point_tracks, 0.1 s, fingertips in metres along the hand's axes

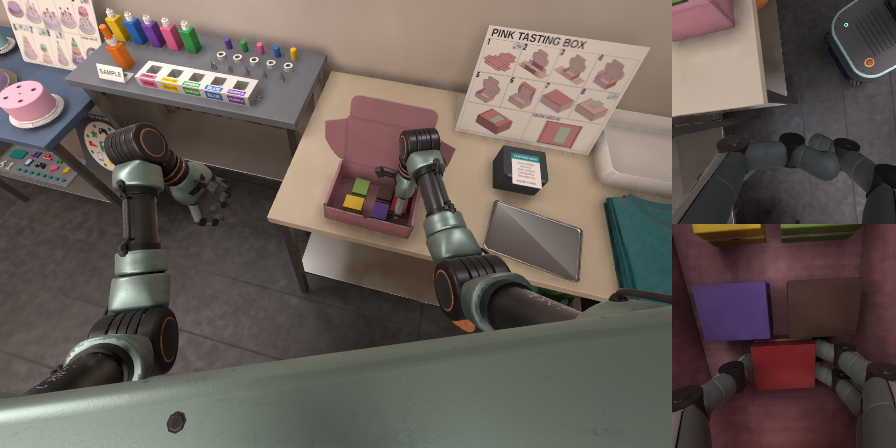R 177 -53 853, 0 49 87, 30 -83 47, 48, tips 0 -32 145, 12 32 146, -12 32 147. L -257 -41 718, 34 38 86, -41 88 -23, 5, tips 0 30 138, 12 22 98, -12 -6 141. Base. Camera 747, 0 -49 -87
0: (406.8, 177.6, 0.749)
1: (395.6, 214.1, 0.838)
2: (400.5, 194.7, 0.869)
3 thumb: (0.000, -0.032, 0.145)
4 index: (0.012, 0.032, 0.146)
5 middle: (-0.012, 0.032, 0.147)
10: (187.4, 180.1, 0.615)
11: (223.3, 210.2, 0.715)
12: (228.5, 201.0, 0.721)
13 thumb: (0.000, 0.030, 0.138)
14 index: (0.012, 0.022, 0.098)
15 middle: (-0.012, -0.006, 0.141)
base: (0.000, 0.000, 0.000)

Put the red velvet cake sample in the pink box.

0: (407.3, 177.9, 0.749)
1: (396.5, 212.1, 0.841)
2: (400.3, 196.8, 0.866)
3 thumb: (0.000, -0.027, 0.144)
4 index: (0.012, 0.028, 0.145)
5 middle: (-0.012, 0.028, 0.146)
10: (187.4, 180.1, 0.614)
11: (223.4, 210.1, 0.715)
12: (228.4, 201.1, 0.721)
14 index: (0.012, 0.021, 0.098)
